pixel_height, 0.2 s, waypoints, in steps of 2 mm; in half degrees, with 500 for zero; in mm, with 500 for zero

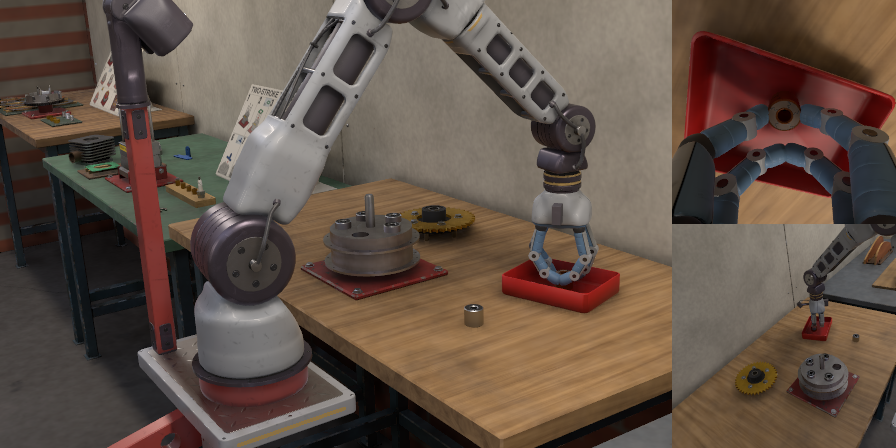R 344 524 1368, 1 100 0, 92 -1 -40, 22, tips 19 -18 146, 18 20 146, -18 6 141, -18 -4 141. Camera 1398, -2 29 96, 100 6 0

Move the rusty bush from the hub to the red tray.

R560274437500499501494t499500500i500500501m500500500r500500500
